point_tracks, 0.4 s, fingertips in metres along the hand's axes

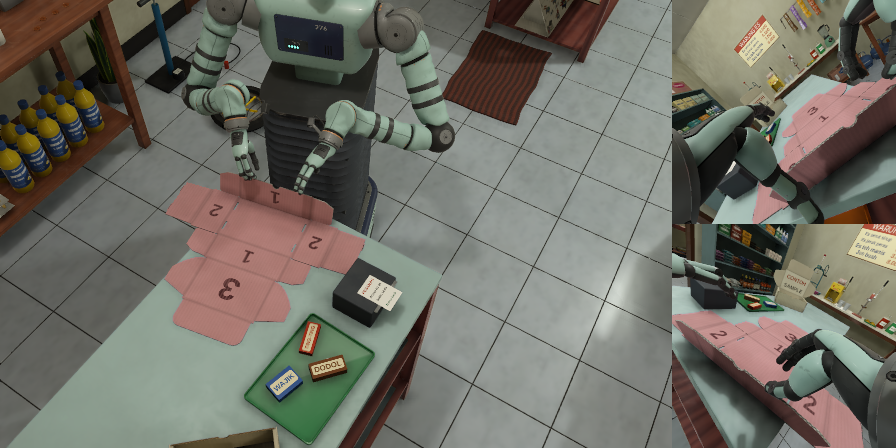R -217 -140 1675, 35 73 59, -20 67 -71, 26, tips 12 20 105, 18 59 105, 3 59 105. L -77 -105 1656, -29 81 50, 32 -41 85, 81, tips 13 31 89, 18 -109 90, 3 -110 91. Base. Camera 2180, 2 -59 -80
0: (233.1, 133.8, 1.604)
1: (255.8, 165.1, 1.691)
2: (250.7, 175.8, 1.658)
3 thumb: (0.012, 0.020, 0.105)
4 index: (0.018, 0.059, 0.105)
5 middle: (0.003, 0.059, 0.105)
10: (318.3, 142.9, 1.596)
11: (312.3, 176.3, 1.699)
12: (298.4, 190.0, 1.613)
13 thumb: (0.013, 0.031, 0.089)
14 index: (0.018, -0.109, 0.090)
15 middle: (0.003, -0.110, 0.091)
base: (0.000, 0.000, 0.000)

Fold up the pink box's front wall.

0: (233.1, 133.7, 1.604)
1: (255.8, 165.0, 1.691)
2: (250.7, 175.8, 1.658)
3 thumb: (0.012, 0.019, 0.105)
5 middle: (0.003, 0.059, 0.106)
10: (316.7, 145.0, 1.593)
11: (309.0, 175.9, 1.700)
12: (294.8, 190.8, 1.616)
13 thumb: (0.013, 0.018, 0.099)
14 index: (0.018, -0.090, 0.103)
15 middle: (0.003, -0.091, 0.104)
